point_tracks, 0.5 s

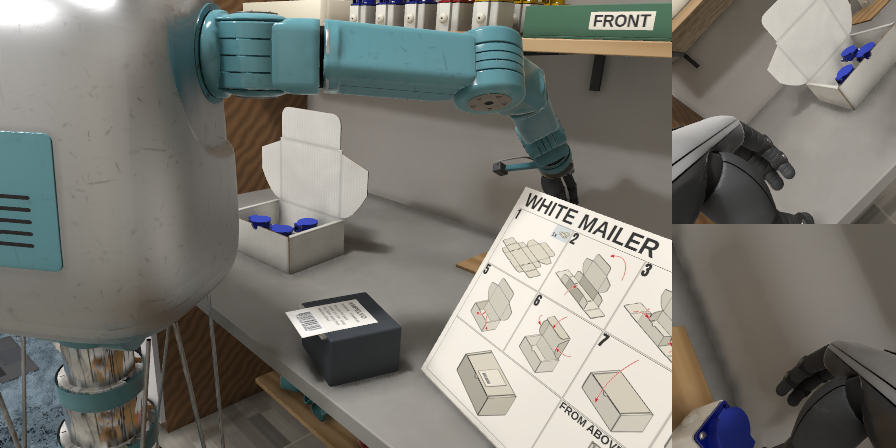R 457 -22 1105, 32 90 28, 49 -41 77, 56, tips 15 11 124, 21 82 125, 4 82 125. L -526 -113 1187, 13 90 42, -81 34 -47, 35, tips 15 -22 124, 21 -72 125, 4 -72 125. Base. Camera 1269, 2 -94 -33
0: (551.3, 155.7, 1.071)
1: (560.2, 219.9, 1.076)
2: (567.0, 204.7, 1.134)
3: (0.015, 0.011, 0.124)
4: (0.021, 0.082, 0.125)
5: (0.004, 0.082, 0.125)
10: (71.7, 115.3, 1.137)
11: (76.6, 173.9, 1.174)
12: (103.0, 166.4, 1.200)
13: (0.015, -0.022, 0.124)
14: (0.021, -0.072, 0.125)
15: (0.004, -0.072, 0.125)
base: (0.000, 0.000, 0.000)

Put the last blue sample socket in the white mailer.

0: (547.9, 190.5, 1.092)
1: (552.9, 254.4, 1.096)
2: (562.3, 236.6, 1.158)
3: (0.015, 0.007, 0.124)
4: (0.021, 0.086, 0.125)
5: (0.004, 0.086, 0.125)
10: (71.8, 115.4, 1.137)
11: (76.6, 174.0, 1.174)
12: (103.1, 166.5, 1.200)
13: (0.016, -0.022, 0.124)
